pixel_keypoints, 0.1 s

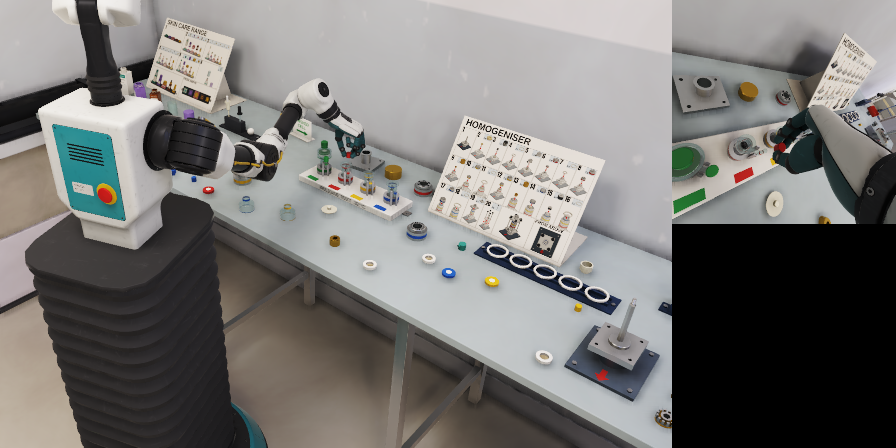R 39 -216 1922, -2 84 55, 100 -3 8, 9, tips 16 33 125, 24 57 126, 7 57 125, -10 41 62, -21 39 56. Base. Camera 1017, 2 -84 -55

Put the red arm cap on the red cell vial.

R512345507508399507515399507t500505499i500498499m500497499r500500500l500500501 B500500500
